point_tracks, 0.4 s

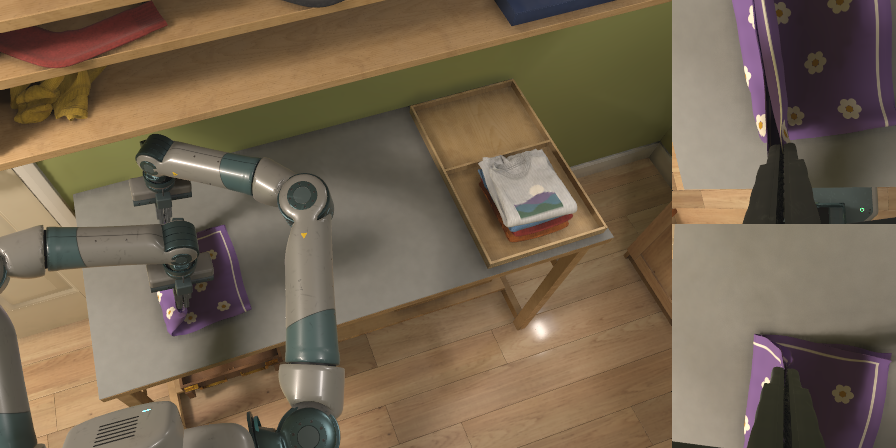R -420 -6 1444, -18 53 83, 93 -18 32, 3. L -349 176 1341, -18 54 82, 93 -18 33, 2. Base. Camera 2191, -1 -49 -87
0: (160.6, 192.5, 1.345)
1: (158.9, 221.5, 1.440)
2: (168.3, 219.8, 1.448)
10: (179.9, 275.7, 1.242)
11: (186.6, 299.4, 1.344)
12: (176.5, 301.5, 1.337)
base: (0.000, 0.000, 0.000)

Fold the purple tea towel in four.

0: (183.0, 192.1, 1.373)
1: (177.4, 221.0, 1.466)
2: (185.6, 219.8, 1.473)
10: (203.5, 273.5, 1.270)
11: (205.0, 297.2, 1.371)
12: (196.3, 298.9, 1.363)
